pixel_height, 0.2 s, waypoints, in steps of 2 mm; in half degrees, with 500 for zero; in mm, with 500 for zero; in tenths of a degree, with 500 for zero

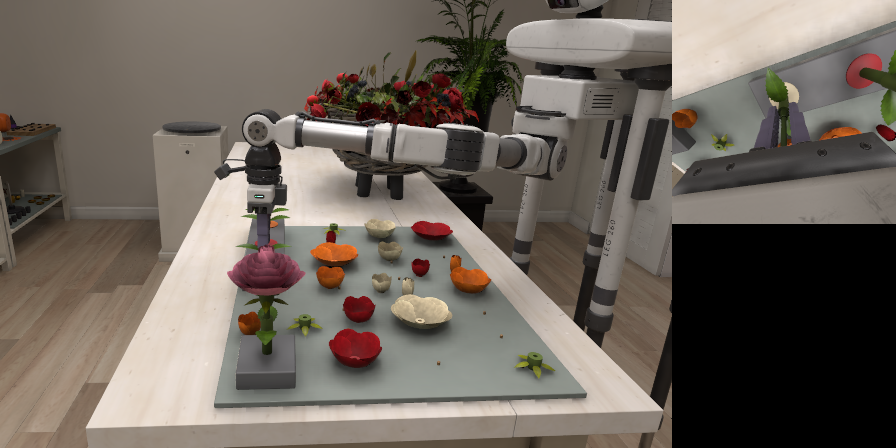R -132 379 965, 0 100 0, 0 0 100, 16. Base. Camera 1381, 1 33 94, 100 -4 0

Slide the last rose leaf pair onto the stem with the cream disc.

R263238501500499500509 B500500500
